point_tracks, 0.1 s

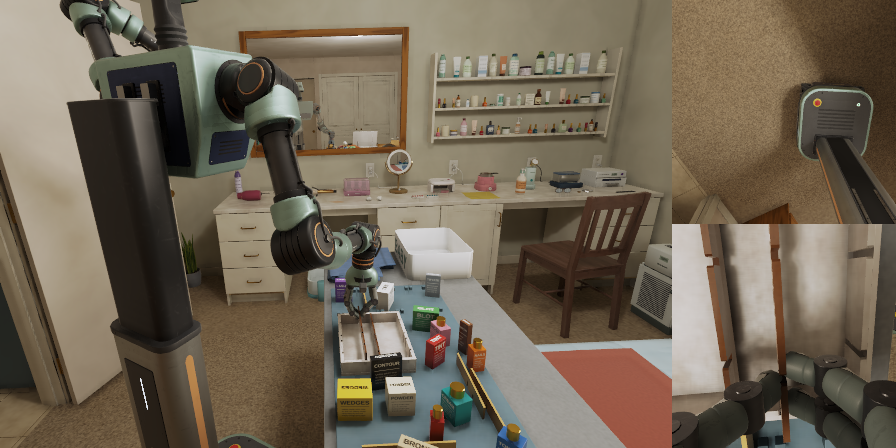R 67 253 1037, -4 95 32, -100 -3 -4, 0, tips 0 -8 144, 12 6 146, -12 6 146. L -472 -295 1282, 3 95 30, 87 12 -48, 126, tips 0 75 145, 12 -74 147, -12 -74 147. Base. Camera 633, -3 -95 -30
0: (360.8, 273.2, 1.000)
1: (361.8, 311.0, 1.038)
2: (354.9, 310.9, 1.037)
3: (0.000, -0.008, 0.144)
4: (0.012, 0.006, 0.146)
5: (-0.012, 0.006, 0.146)
10: (197.2, 104.3, 1.246)
11: (216.8, 140.1, 1.247)
12: (188.2, 139.6, 1.316)
13: (0.000, 0.075, 0.145)
14: (0.012, -0.074, 0.147)
15: (-0.012, -0.074, 0.147)
base: (0.000, 0.000, 0.000)

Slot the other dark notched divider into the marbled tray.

0: (360.8, 273.2, 1.002)
1: (361.8, 311.1, 1.040)
2: (354.9, 311.0, 1.039)
3: (0.000, 0.022, 0.124)
4: (0.012, -0.019, 0.132)
5: (-0.012, -0.018, 0.132)
10: (197.2, 104.3, 1.245)
11: (216.8, 140.1, 1.246)
12: (188.2, 139.6, 1.316)
